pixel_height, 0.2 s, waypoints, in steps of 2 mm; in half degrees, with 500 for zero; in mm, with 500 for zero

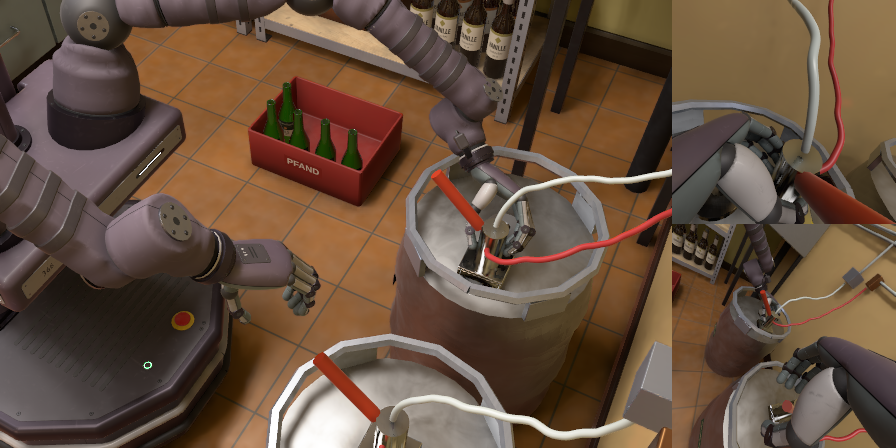R -91 881 597, 8 100 -4, 89 -6 45, 50, tips 15 9 140, 21 74 140, 4 75 140, -13 75 136, -27 78 121. L 284 1092 867, -18 61 -77, -97 0 23, 46, tips 15 -7 139, 21 -67 141, 4 -69 140, -12 -67 136, -27 -71 121. Camera 1636, 0 77 64, 100 0 0

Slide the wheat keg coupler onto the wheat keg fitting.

R266304378500500500499t500500500i500500500m500500500r500500500l500499499 L492245272501500499480t502463493i499519494m500508497r500503500l500505500
